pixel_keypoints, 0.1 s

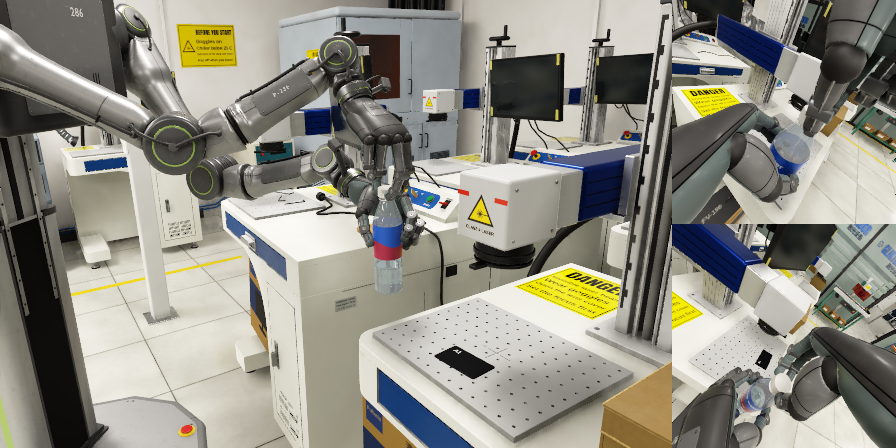R 93 -63 898, 4 95 30, 56 23 -80, 22, tips 12 33 147, 28 72 149, 6 73 149, -12 52 67, -26 50 60. L 97 27 929, -4 78 -63, -100 2 8, 45, tips 16 -23 147, 28 -84 149, 8 -88 149, -12 -51 67, -26 -50 61. Camera 1236, -3 -96 -29

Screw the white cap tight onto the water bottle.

R550344500545443493555447506t518528490i497486495m500486493r499500500l501499501 L548449501538521500564520502t510470493i499516496m499517494r500500500l500500500
